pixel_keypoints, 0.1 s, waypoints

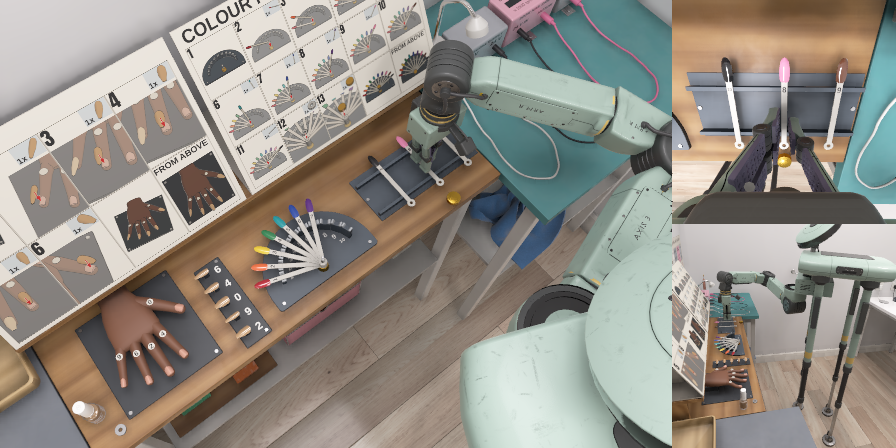R 166 -125 1154, -1 42 91, 79 -55 26, 10. Base. Camera 1048, 1 -41 -91

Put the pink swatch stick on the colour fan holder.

R597346503582406503594394503 B500501500
